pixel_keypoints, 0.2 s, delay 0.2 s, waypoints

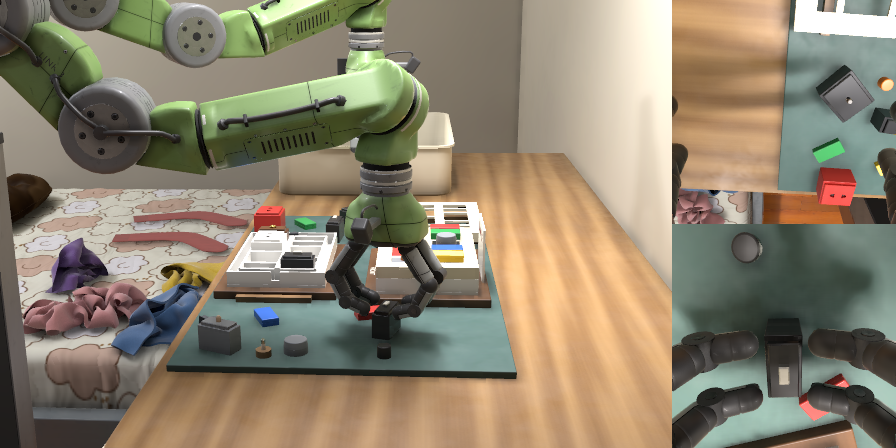R 59 106 1093, 1 97 26, -93 -8 35, 27, tips 18 -21 131, 18 21 131, -18 22 130, -18 -21 131. L 53 -150 1584, 1 96 27, -5 27 -96, 126, tips 18 74 147, 18 -74 147, -18 -74 147, -18 74 147. Base. Camera 430, -2 -96 -27

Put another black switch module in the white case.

R549486499557633504540629496t500507500i500491500m500491500r500509500 L529264500529381500530358500 B501500500
